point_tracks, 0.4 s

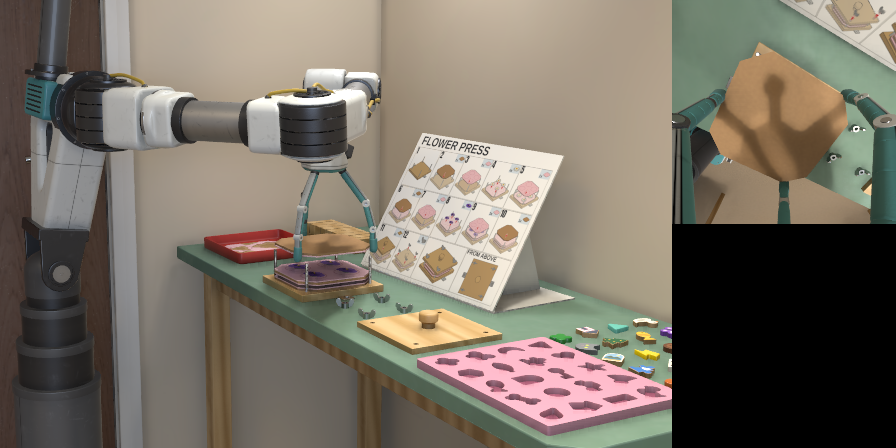R -21 41 2060, 0 98 19, 48 17 -86, 167, tips 0 -91 200, 78 45 200, -78 45 201. Base. Camera 518, 0 -98 -19
0: (323.7, 181.8, 2.037)
1: (301.3, 236.1, 2.141)
2: (348.1, 255.0, 1.979)
3: (0.000, -0.091, 0.200)
4: (0.078, 0.045, 0.200)
5: (-0.078, 0.045, 0.201)
base: (0.000, 0.000, 0.000)

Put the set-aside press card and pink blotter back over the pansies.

0: (323.8, 194.8, 2.042)
1: (303.1, 249.2, 2.140)
2: (346.2, 267.4, 1.991)
3: (0.000, -0.086, 0.201)
4: (0.072, 0.041, 0.202)
5: (-0.072, 0.041, 0.202)
